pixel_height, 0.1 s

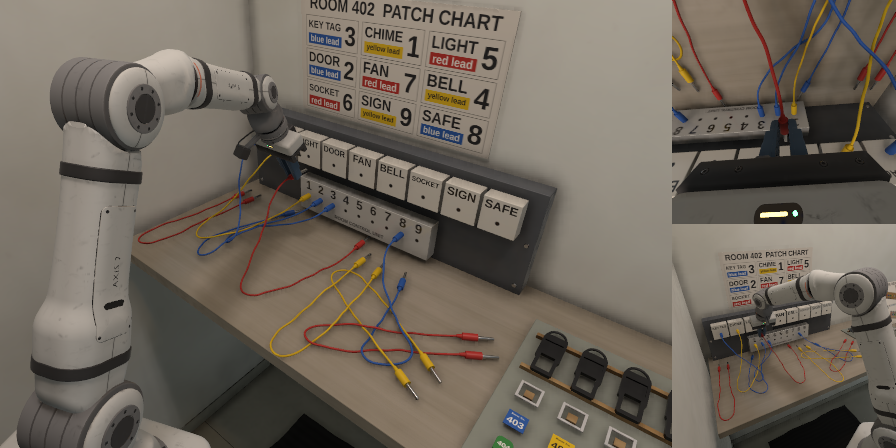R -90 450 935, 27 90 34, -79 0 62, 12. Camera 608, 1 53 85, 100 -2 0

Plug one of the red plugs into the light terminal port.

R289161172501500501488
